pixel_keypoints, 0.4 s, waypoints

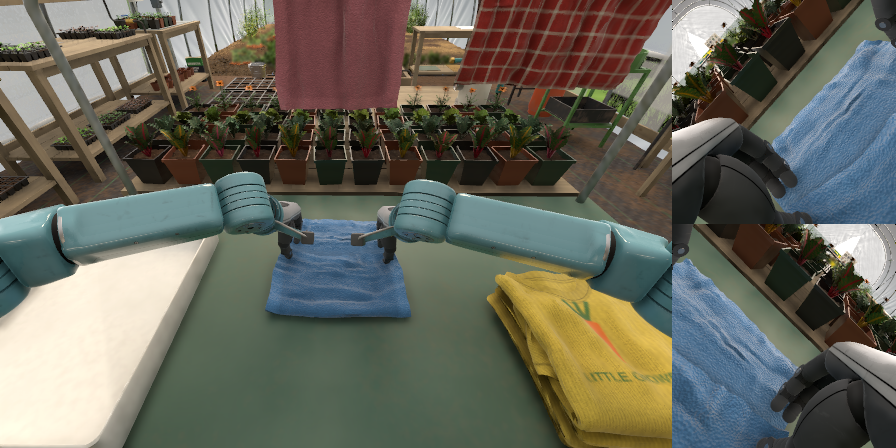R 100 53 582, 0 72 69, 0 -69 72, 26, tips 15 26 124, 21 67 126, 4 68 125. L -93 45 591, 0 72 69, -15 68 -71, 26, tips 15 -27 125, 21 -67 125, 4 -68 125. Base. Head 0 40. Camera 449, 0 -77 -64

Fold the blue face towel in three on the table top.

R555477504549558499545529507t500500500i500500500m500499500 L449469511451546514458525505t500500500i500500500m500500500 B500500500
